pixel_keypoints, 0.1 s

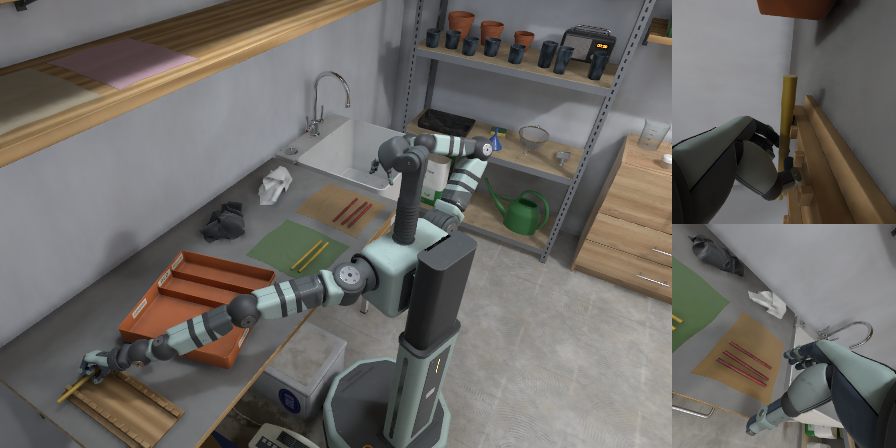R 167 -173 1728, -4 78 62, -66 -49 57, 81, tips 13 -10 103, 18 89 104, 3 90 105, -11 90 102. L -690 428 1303, -56 81 16, 79 59 -16, 2, tips 15 -28 90, 16 -47 92, 5 -38 55, -8 -35 49. Base. Camera 2039, 3 -78 -62

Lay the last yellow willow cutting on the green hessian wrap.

R547386500554437500535420500 L273677497254728498251724497t500497498i500504498m500500500r500500500
